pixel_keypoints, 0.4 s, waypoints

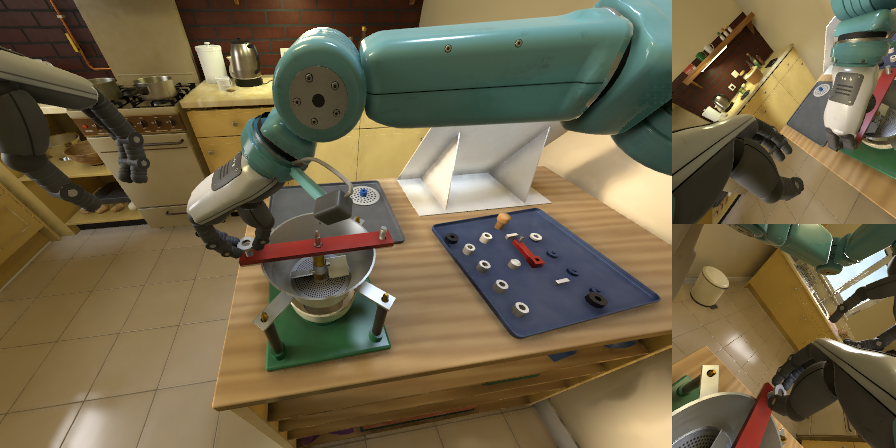R -123 27 321, -6 60 80, -99 7 -13, 14, tips 15 31 124, 24 57 125, 6 62 125. L -235 -41 247, 1 74 68, -17 67 -73, 35, tips 15 -22 124, 24 -72 125, 6 -72 125. Base. Camera 1299, 0 -74 -67

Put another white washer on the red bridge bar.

R379435516417532508401533514t500510497i499497499m500494497 L163221500t500500500i500500500m500500500 B500500500
